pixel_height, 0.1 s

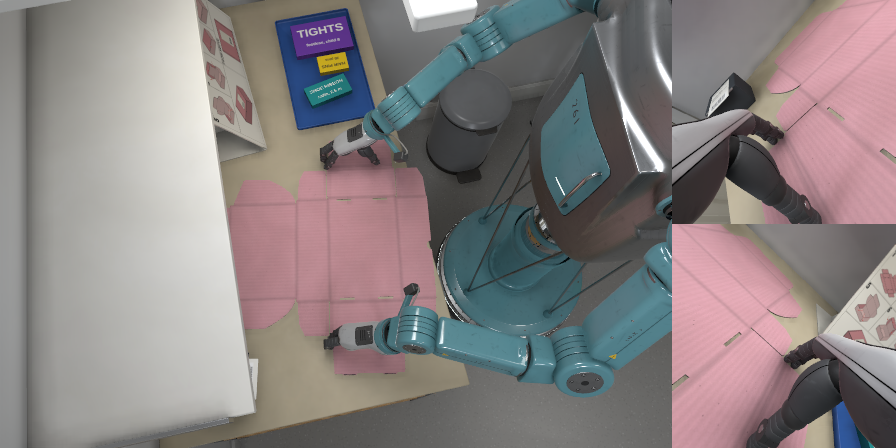R 10 1118 578, 4 100 0, -100 4 -2, 96, tips 15 -12 123, 21 106 124, 4 107 125. L 22 1118 162, 4 100 0, 100 -4 2, 96, tips 15 12 123, 21 -106 124, 5 -107 126. Base. Camera 1135, -2 94 35, 100 2 0

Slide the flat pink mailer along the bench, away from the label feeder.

R359160015500494498500t500500500i500500500m500497501 L377337016500494499500t500500500i500500500m500502500
